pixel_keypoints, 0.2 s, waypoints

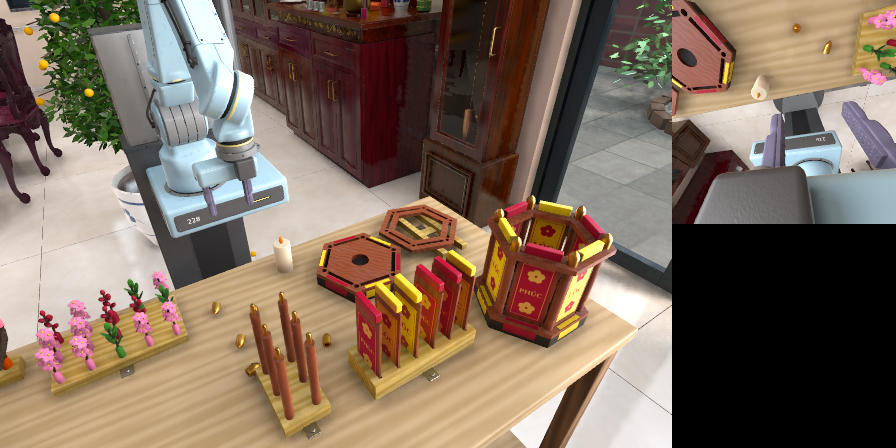R -169 -48 758, 4 82 57, -87 31 -39, 58. Camera 615, -4 -82 -57

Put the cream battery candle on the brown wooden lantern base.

R417385560445462553408478556
